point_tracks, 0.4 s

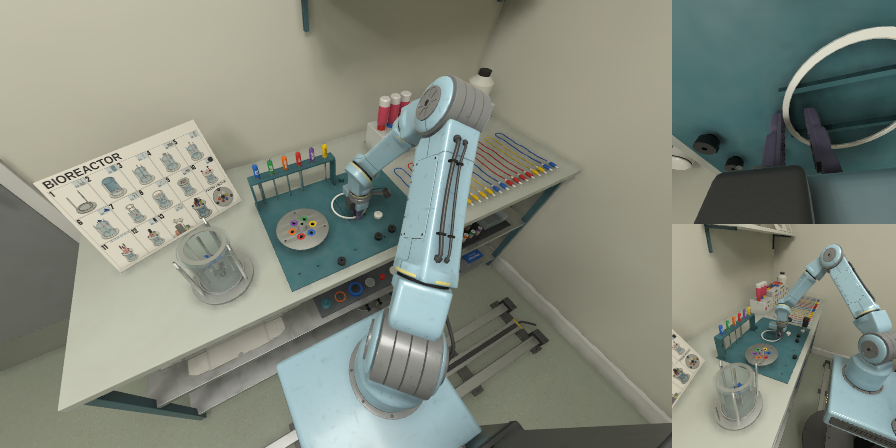R 74 -29 907, 0 63 78, -45 -70 56, 21. Base. Camera 710, 0 -63 -78
0: (359.2, 189.0, 0.813)
1: (359.8, 218.6, 0.895)
2: (353.8, 210.5, 0.918)
base: (0.000, 0.000, 0.000)

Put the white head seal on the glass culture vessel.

0: (359.8, 188.9, 0.812)
1: (358.4, 216.3, 0.900)
2: (355.5, 212.3, 0.911)
